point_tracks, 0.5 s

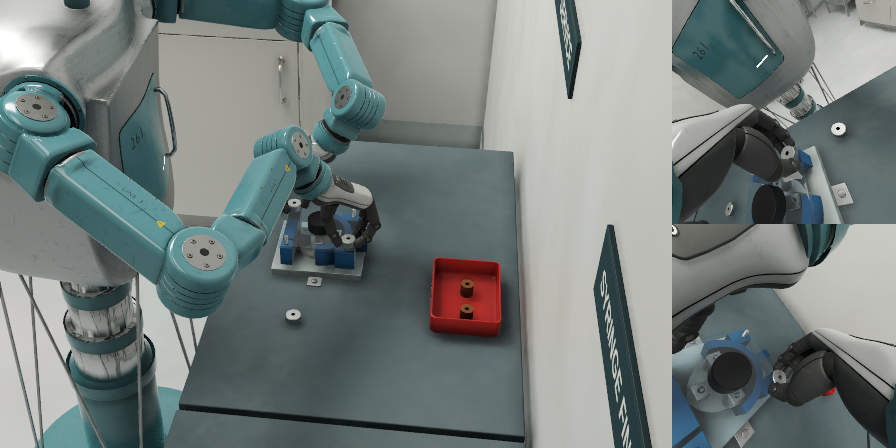R 20 23 1602, 0 79 61, 97 -14 18, 17, tips 15 30 124, 24 62 125, 6 62 125. L -72 -37 1682, -1 80 61, 99 -9 13, 17, tips 16 -31 124, 24 -62 126, 6 -63 125. Base. Camera 1062, 0 -80 -61
0: (347.4, 177.3, 1.528)
1: (336.3, 238.6, 1.598)
2: (358.0, 235.4, 1.605)
3: (0.015, 0.030, 0.124)
4: (0.024, 0.062, 0.125)
5: (0.006, 0.062, 0.125)
10: (292.6, 143.0, 1.609)
11: (304.3, 200.6, 1.684)
12: (283.3, 202.3, 1.680)
13: (0.016, -0.031, 0.124)
14: (0.024, -0.062, 0.126)
15: (0.006, -0.063, 0.125)
base: (0.000, 0.000, 0.000)

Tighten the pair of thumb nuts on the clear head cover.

0: (348.2, 177.1, 1.529)
1: (337.1, 242.2, 1.591)
2: (357.8, 232.2, 1.612)
3: (0.015, 0.026, 0.125)
4: (0.024, 0.066, 0.126)
5: (0.006, 0.066, 0.125)
10: (292.5, 143.6, 1.608)
11: (304.7, 197.8, 1.690)
12: (283.5, 206.1, 1.671)
13: (0.016, -0.027, 0.124)
14: (0.024, -0.066, 0.126)
15: (0.006, -0.066, 0.125)
